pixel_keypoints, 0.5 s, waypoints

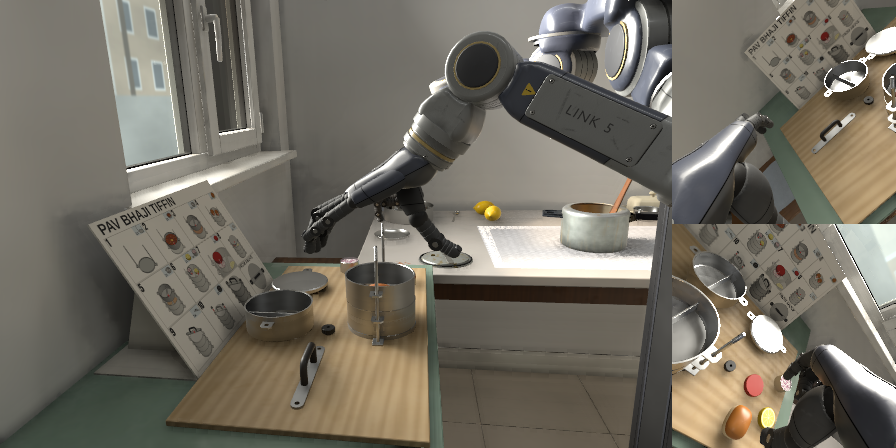R 137 -17 1019, 8 88 46, -98 0 19, 43, tips 15 7 125, 15 87 126, 6 43 74, -10 40 66, -21 39 60. L 57 40 568, 5 97 25, 94 5 -34, 96, tips 15 36 106, 21 -130 107, 4 -131 108, -13 -131 104, -31 -125 83. Base. Camera 429, -5 -97 -25

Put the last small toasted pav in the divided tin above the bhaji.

R564467553578535556554535555t499500500i500499500m500500500r500500499l500500500 L544400499t500500500i500500499m500500500r500500501l501499500 B500500500
